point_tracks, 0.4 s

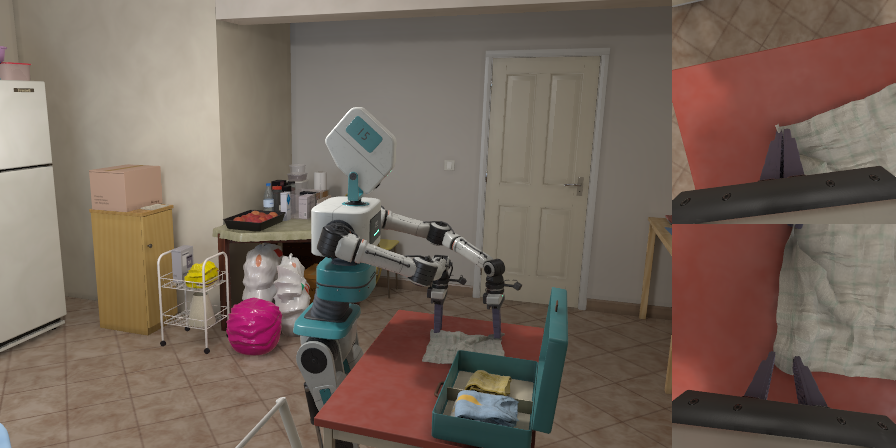R 392 401 2296, -1 98 20, -30 19 -94, 32. L 609 416 2247, 9 98 17, -39 19 -90, 2. Base. Camera 895, 0 -98 -21
0: (438.2, 297.3, 2.271)
1: (437.8, 324.6, 2.321)
2: (435.9, 329.5, 2.271)
10: (495.0, 302.8, 2.227)
11: (496.1, 334.4, 2.237)
12: (496.9, 332.3, 2.257)
base: (0.000, 0.000, 0.000)

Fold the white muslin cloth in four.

0: (437.9, 301.3, 2.275)
1: (437.6, 328.4, 2.324)
2: (435.7, 333.4, 2.275)
10: (495.0, 302.9, 2.227)
11: (496.1, 334.4, 2.238)
12: (496.9, 332.5, 2.256)
